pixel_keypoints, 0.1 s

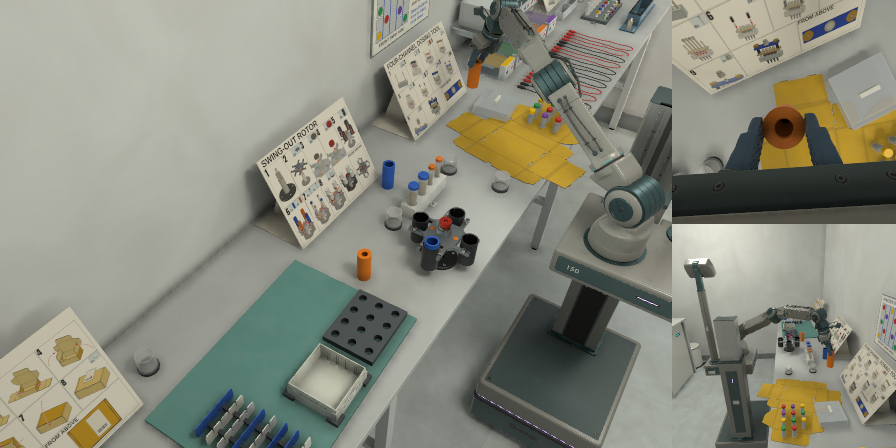R 477 -553 2018, -18 48 86, 81 -42 41, 39. Base. Camera 2083, -1 -72 -69

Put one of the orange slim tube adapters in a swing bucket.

R652217500633259501644253499 B504500500
